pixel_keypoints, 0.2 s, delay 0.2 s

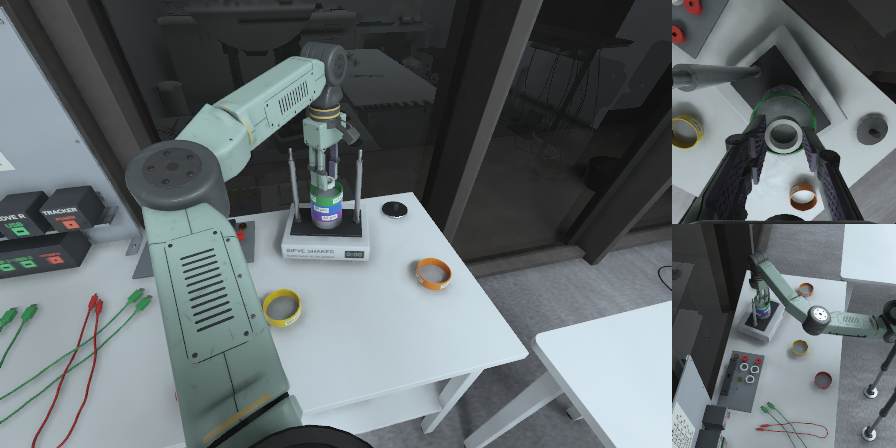R -23 -116 707, 0 74 67, 65 -51 57, 38. Base. Head -12 42. Camera 1355, 0 -74 -67

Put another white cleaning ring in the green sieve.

R488373527483446528496434520
